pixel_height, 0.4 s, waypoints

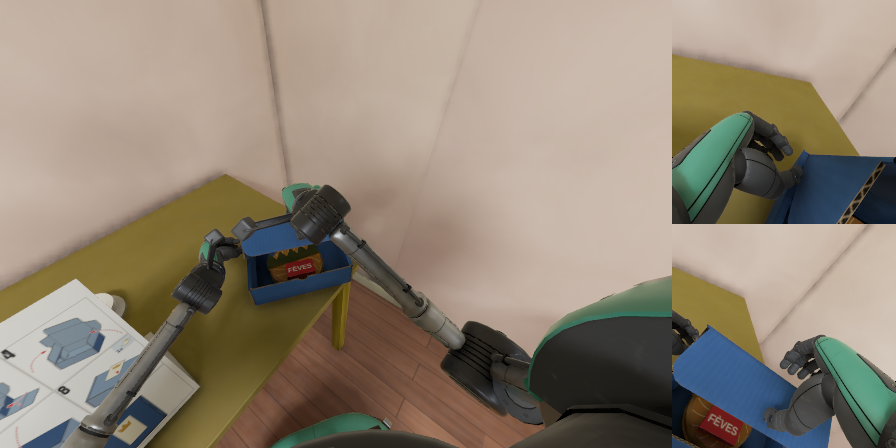R -80 374 383, -9 95 29, -31 -30 90, 54, tips 15 12 124, 21 82 125, 4 82 125, -12 82 122, -28 84 109. L -249 508 423, 41 59 70, 87 0 -50, 17, tips 23 -32 124, 21 -64 126, 4 -64 125, -13 -65 121, -27 -67 109. Base. Head -18 42. Camera 592, 1 70 71, 100 -2 0

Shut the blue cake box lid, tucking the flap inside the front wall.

R301233188501499501492t500505500i500495501m500496500r500492500l500492500 L239248074498499501506t481506500i500499500m500500500l500500500 B500500500
